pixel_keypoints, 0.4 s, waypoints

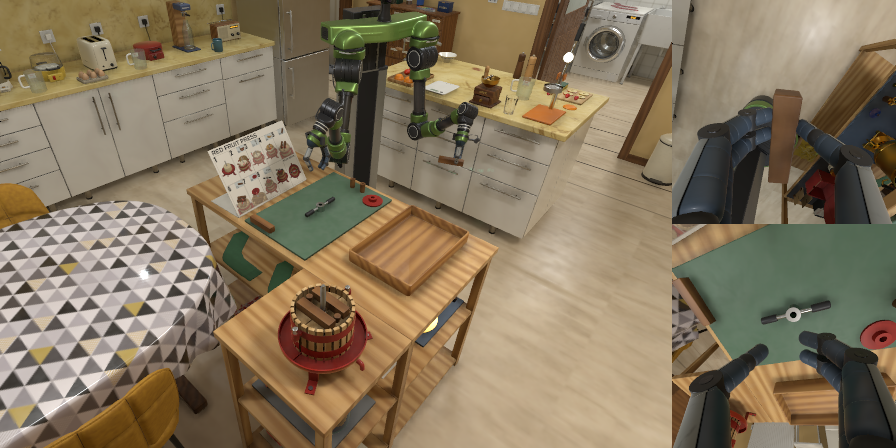R -80 -235 1753, -4 89 45, 79 -25 56, 33, tips 0 -26 145, 12 25 146, -12 24 146. L 603 -322 2127, -3 80 60, -33 56 -76, 22, tips 0 20 145, 12 -18 146, -12 -19 146. Base. Camera 1844, 2 -80 -60

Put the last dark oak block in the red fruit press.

R477377494468422491484416499t500487500i500513500m500513500 L624369500618404503619401497t500476490i500522491m500520492 B500500500
